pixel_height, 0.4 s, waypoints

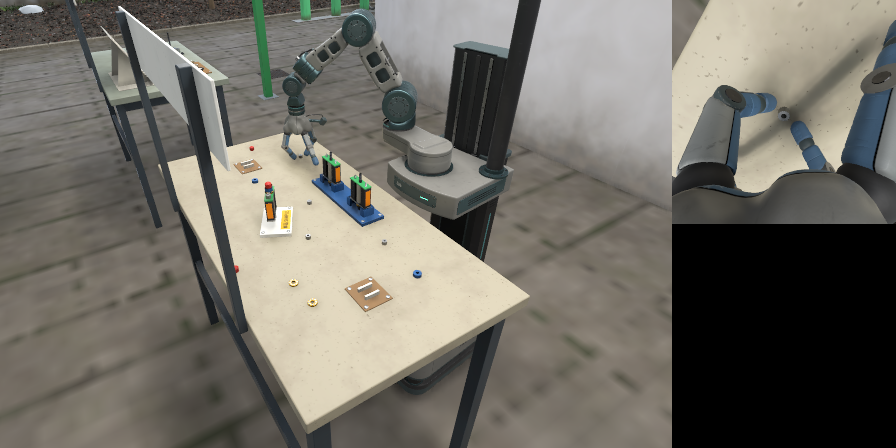R -153 714 1469, 0 100 0, -85 0 -52, 32, tips 0 -25 157, 124 0 139, 0 25 157, -124 0 138. Base. Camera 732, -1 58 81, 100 2 0

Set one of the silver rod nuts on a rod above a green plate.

R299153017500500500492t500504500i499500500m500496500r501500501
